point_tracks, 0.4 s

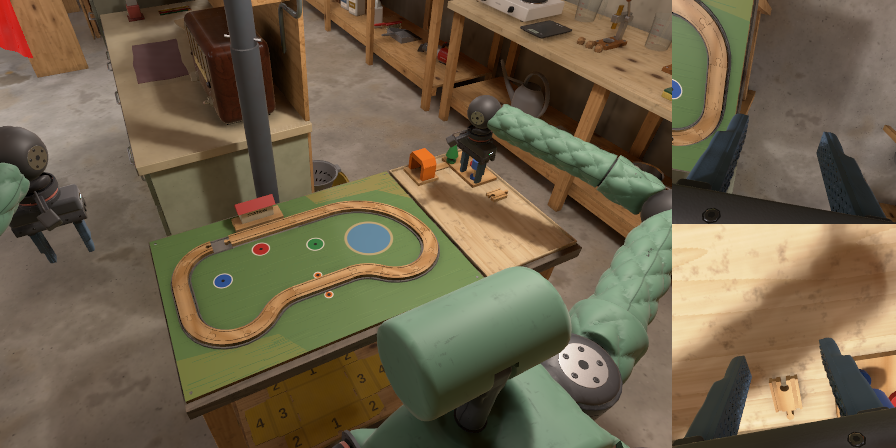R 407 -153 1385, 2 73 69, -47 -60 65, 54. L -489 47 845, 2 73 68, -91 30 -30, 54. Base. Camera 965, -2 -73 -68
0: (477.1, 138.6, 1.303)
1: (477.9, 179.0, 1.361)
2: (461.6, 166.1, 1.409)
10: (39.6, 198.4, 0.763)
11: (47.4, 255.1, 0.834)
12: (91.0, 242.2, 0.856)
base: (0.000, 0.000, 0.000)

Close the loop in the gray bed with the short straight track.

0: (505.1, 147.5, 1.358)
1: (504.3, 186.4, 1.415)
2: (488.6, 173.5, 1.465)
10: (40.1, 197.9, 0.763)
11: (47.8, 254.6, 0.834)
12: (91.4, 241.8, 0.856)
